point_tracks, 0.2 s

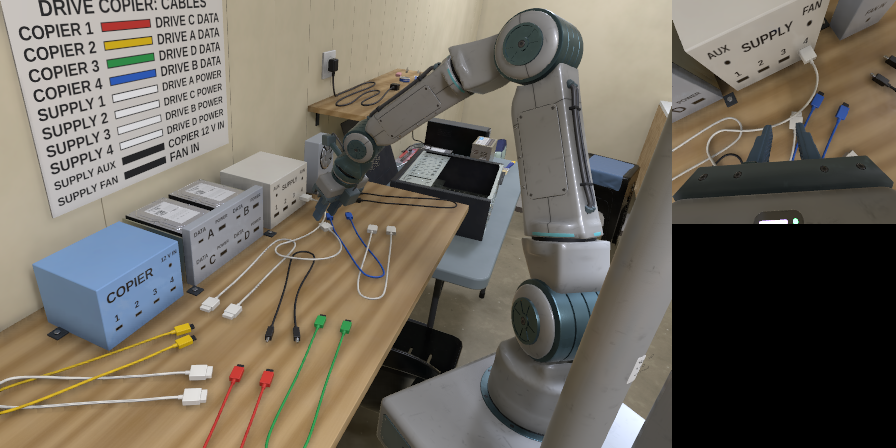R -25 -27 1097, -36 60 71, 74 -27 61, 33. Base. Camera 548, 6 -88 -47
0: (344.1, 175.8, 1.012)
1: (315.2, 214.2, 1.081)
2: (332.8, 208.2, 1.113)
base: (0.000, 0.000, 0.000)

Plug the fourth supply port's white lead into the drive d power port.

0: (343.8, 175.5, 1.014)
1: (316.1, 214.8, 1.083)
2: (333.7, 208.9, 1.115)
